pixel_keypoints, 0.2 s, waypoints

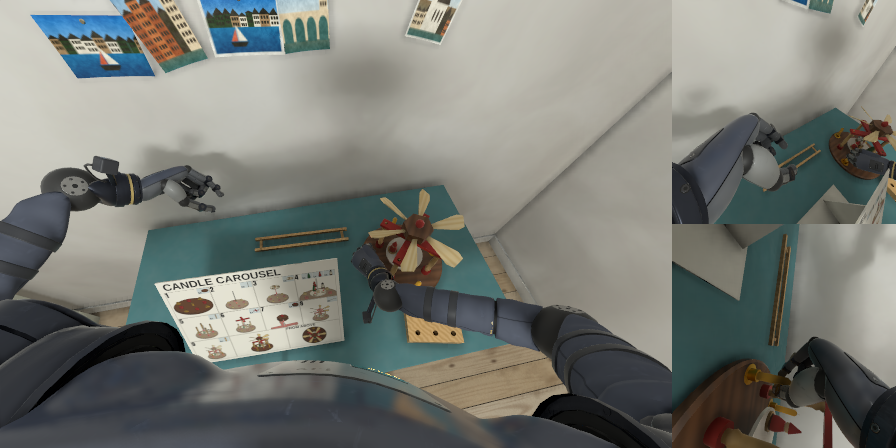R 111 104 798, 40 -14 91, -83 -48 29, 3, tips 15 34 125, 16 59 126, 7 44 69, -10 41 60, -22 40 55. L -280 -55 571, 69 48 54, -16 83 -53, 15, tips 15 -26 124, 15 -68 125, 6 -43 74, -10 -40 66, -21 -39 60. Base. Camera 817, 0 -53 -85

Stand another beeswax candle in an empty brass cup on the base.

R521564501537551499529543503t500499500i500501500m500500501r500500500l500500500 L322416500375470504380456497t500500500i500501500m500500500r500500500l500500500 B500500500
